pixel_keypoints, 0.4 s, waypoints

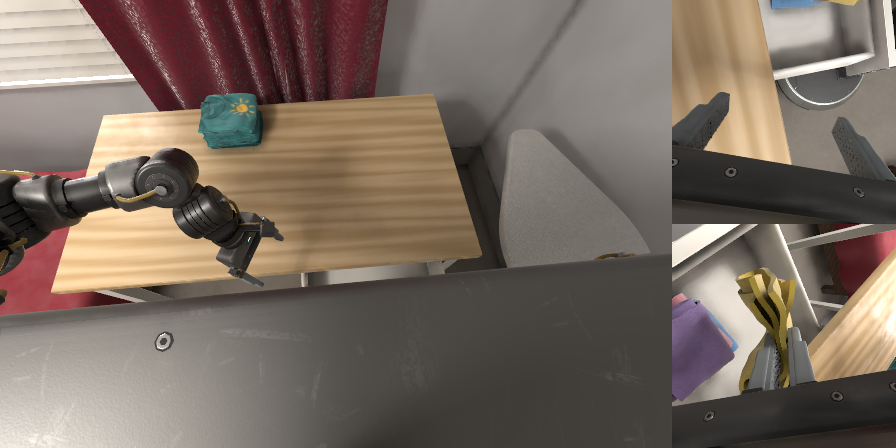R 56 203 677, -59 17 79, -77 -38 -50, 10. L -157 81 680, 35 49 80, -32 87 -39, 105. Base. Camera 1616, 0 -40 -91

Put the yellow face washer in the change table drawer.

R571623558536630543530631547 L399515500 B500500500
